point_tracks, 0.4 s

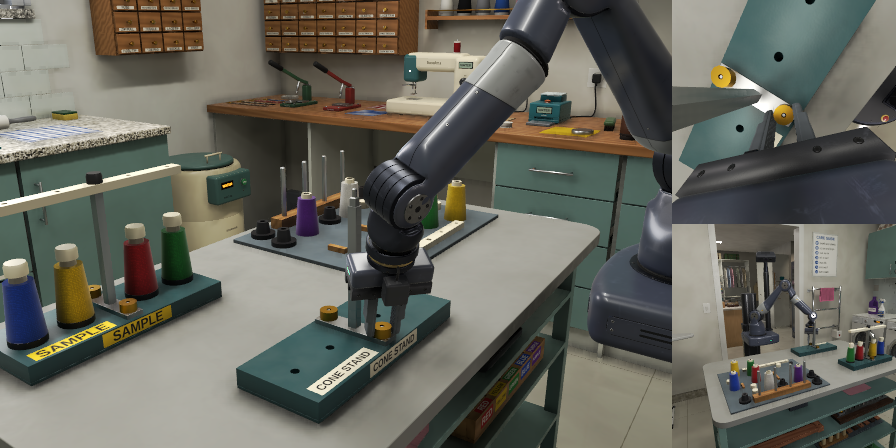R 67 145 904, -5 82 58, 98 -7 18, 27. Base. Camera 1274, -1 -95 -31
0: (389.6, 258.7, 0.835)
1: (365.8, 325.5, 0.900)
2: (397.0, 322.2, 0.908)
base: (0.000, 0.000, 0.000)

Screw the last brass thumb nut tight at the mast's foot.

0: (387.6, 259.3, 0.835)
1: (374.5, 324.7, 0.903)
2: (388.2, 323.7, 0.906)
